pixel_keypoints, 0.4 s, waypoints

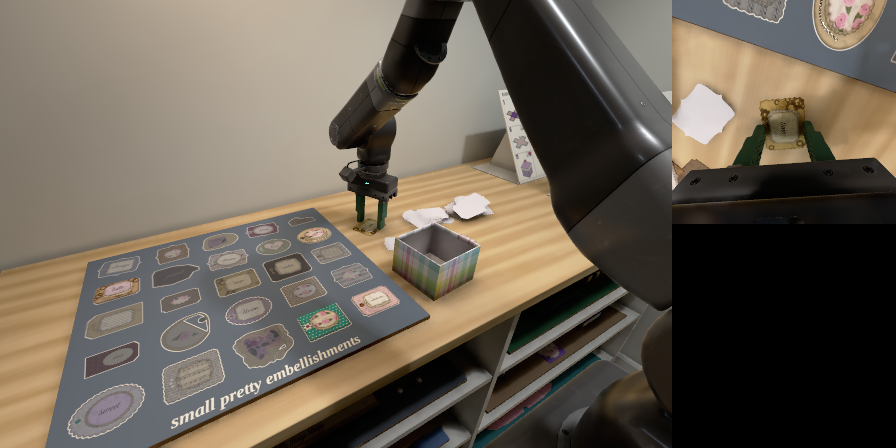R 86 -9 799, 1 87 49, -77 -30 56, 49. Base. Camera 403, -1 -87 -49

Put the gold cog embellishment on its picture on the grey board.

R535428504544501506523490501 B500500500
